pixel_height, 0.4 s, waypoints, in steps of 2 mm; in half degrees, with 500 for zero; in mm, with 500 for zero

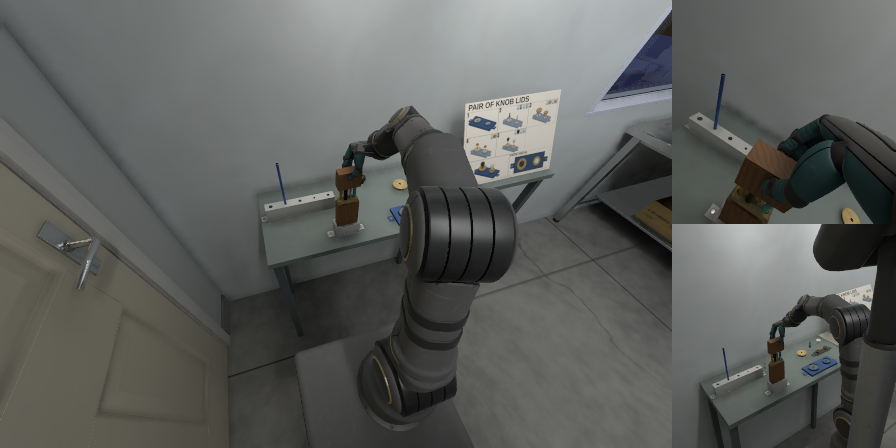R 34 426 535, -33 94 -9, -29 -1 96, 20, tips 11 21 104, 19 53 105, 3 53 106. Camera 1450, 0 77 64, 100 0 0

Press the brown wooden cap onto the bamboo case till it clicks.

R348179500500504499485t503529490i498482493m500489496
